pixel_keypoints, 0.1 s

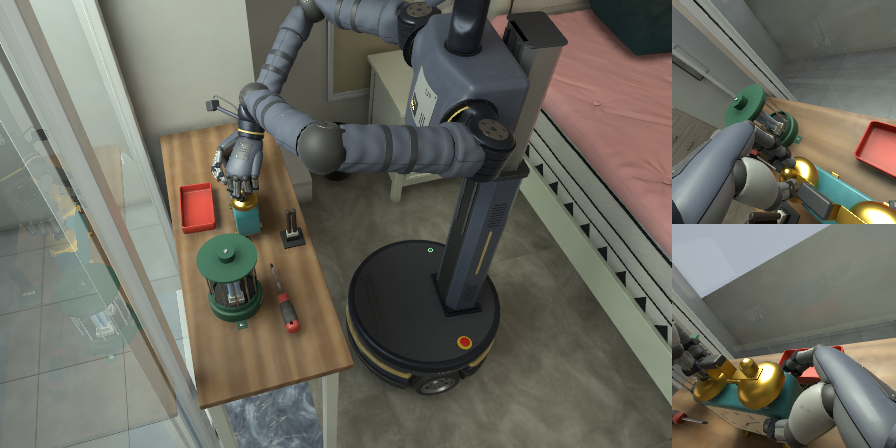R -255 -123 1455, 25 95 -19, -96 21 -19, 52, tips 15 13 124, 24 80 125, 7 80 125, -10 43 56, -22 42 51. L -223 -78 1332, -1 65 76, 28 -73 62, 13, tips 15 -32 125, 24 -59 126, 6 -60 126, -10 -40 66, -21 -39 60. Base. Camera 1124, 1 -64 -77

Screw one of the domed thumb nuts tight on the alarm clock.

R392364500412425500391431501t500530493i499486498m499484495r500500500l500500500 L399393500407445497404453503t500499500i500505499m500504499r500500500l500499499 B500500500
